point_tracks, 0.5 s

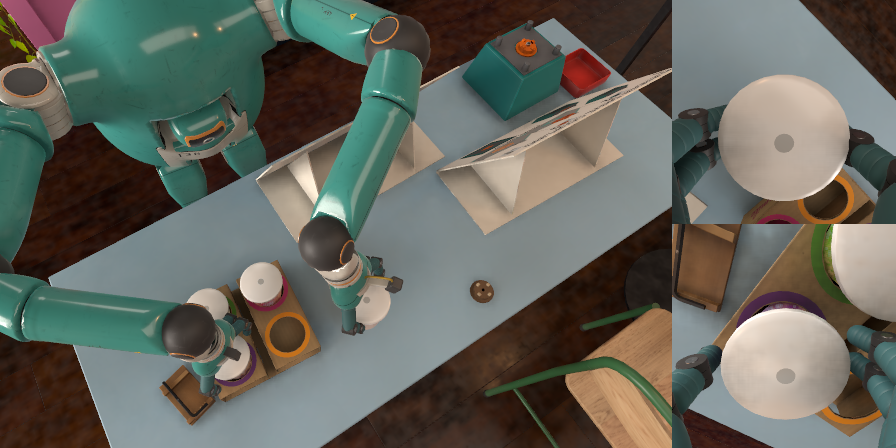R -195 244 834, 2 42 91, 31 -86 40, 95, tips 0 -57 146, 12 55 146, -12 56 147. L 52 138 794, 28 48 83, -30 87 -40, 65, tips 0 42 145, 12 -40 142, -12 -40 142. Base. Camera 1706, -1 -43 -90
0: (210.0, 345.2, 0.725)
1: (214.3, 388.9, 0.811)
2: (240.0, 327.0, 0.856)
3: (0.000, -0.057, 0.146)
4: (0.012, 0.055, 0.146)
5: (-0.012, 0.056, 0.147)
10: (347.5, 276.1, 0.694)
11: (358.3, 326.1, 0.777)
12: (372.0, 280.1, 0.811)
13: (0.000, 0.042, 0.145)
14: (0.012, -0.040, 0.142)
15: (-0.012, -0.040, 0.142)
base: (0.000, 0.000, 0.000)

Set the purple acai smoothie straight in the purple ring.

0: (210.0, 345.0, 0.725)
1: (214.4, 388.5, 0.811)
2: (240.0, 327.0, 0.856)
3: (0.000, -0.054, 0.146)
4: (0.012, 0.053, 0.146)
5: (-0.012, 0.054, 0.147)
10: (331.4, 279.3, 0.691)
11: (345.2, 325.5, 0.777)
12: (357.0, 287.4, 0.805)
13: (0.000, 0.022, 0.141)
14: (0.012, -0.022, 0.137)
15: (-0.012, -0.023, 0.139)
